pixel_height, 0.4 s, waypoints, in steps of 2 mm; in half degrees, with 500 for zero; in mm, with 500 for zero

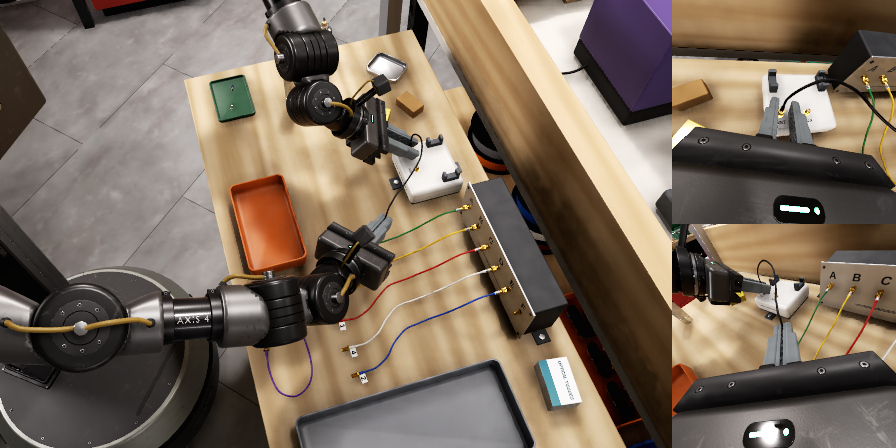R 64 879 523, 50 34 79, 84 0 -53, 1. L 122 902 695, 81 59 2, 2 1 -100, 15. Camera 1758, -1 86 51, 100 1 0

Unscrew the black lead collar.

R382223439500500500499 L410145429499589500500
